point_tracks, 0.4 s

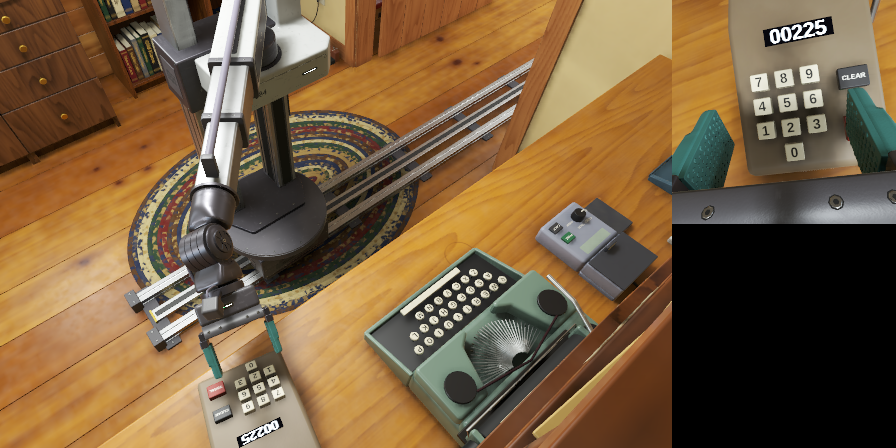R -141 209 739, 36 93 -4, -91 34 -24, 87. Camera 828, 0 -59 -81
0: (219.5, 284.2, 0.744)
1: (277.6, 341.7, 0.752)
2: (213.2, 369.3, 0.726)

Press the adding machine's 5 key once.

0: (218.5, 282.0, 0.738)
1: (279.2, 339.0, 0.747)
2: (209.9, 368.7, 0.719)
